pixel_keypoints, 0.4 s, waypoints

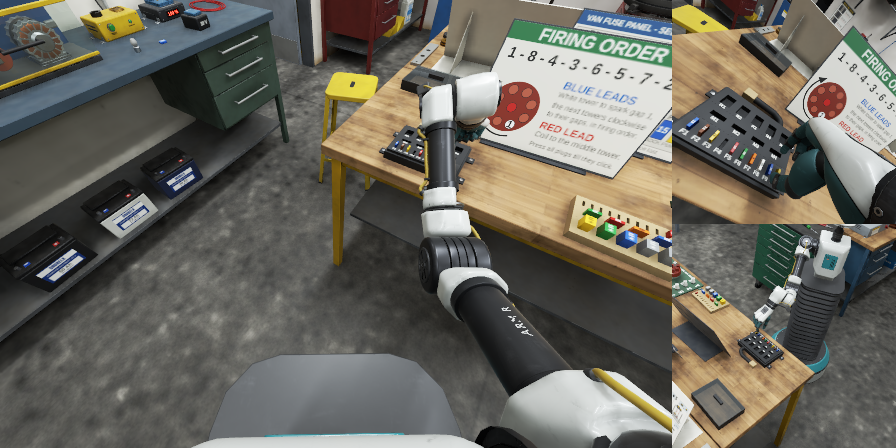R 305 -204 690, 2 55 83, 54 -71 45, 19, tips 15 22 125, 15 69 125, 6 43 75, -10 40 66, -22 39 60. Base. Camera 530, 0 -59 -81

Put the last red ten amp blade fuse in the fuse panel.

R678323430651394443653384439t501503500i500499500m500500500r501500500l501500500 B500500500
